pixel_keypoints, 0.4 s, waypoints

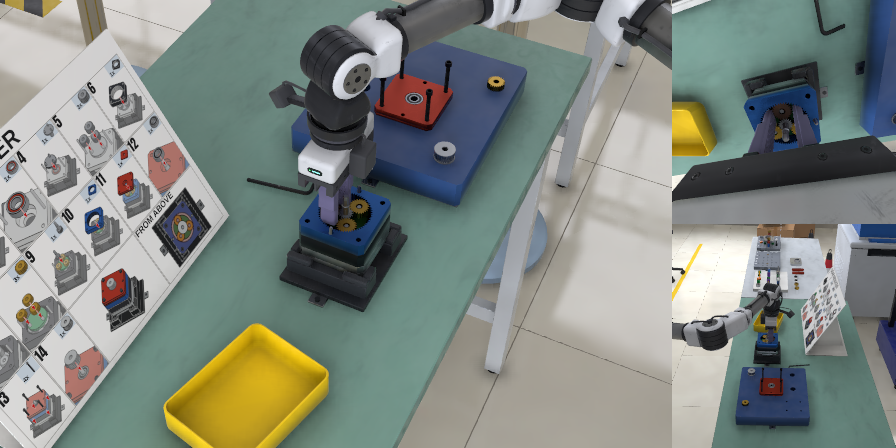R 0 -23 1291, -1 68 73, 45 -65 62, 25. Camera 1024, 1 -68 -73

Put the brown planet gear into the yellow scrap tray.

R500363499495478505502463493
